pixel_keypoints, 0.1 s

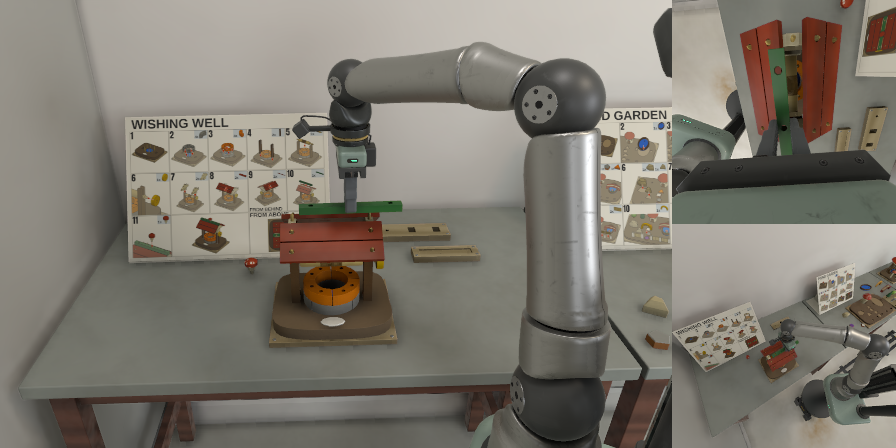R 27 -40 987, 1 88 48, -5 -48 88, 17. Camera 1611, -1 -88 -48

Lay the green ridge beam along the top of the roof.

R496378499497473503496464495
